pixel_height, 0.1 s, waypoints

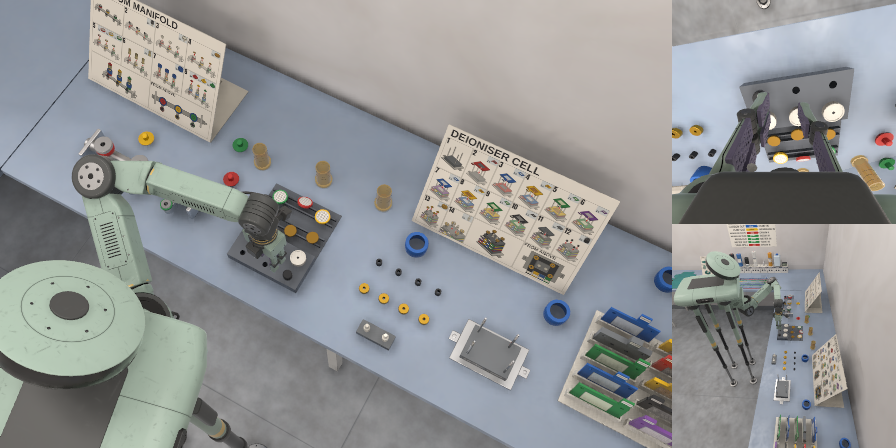R -191 1660 635, -1 100 0, -79 0 62, 36. Base. Camera 1771, -2 92 40, 100 2 0

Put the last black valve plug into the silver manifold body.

R285267084500500499500 B500500500
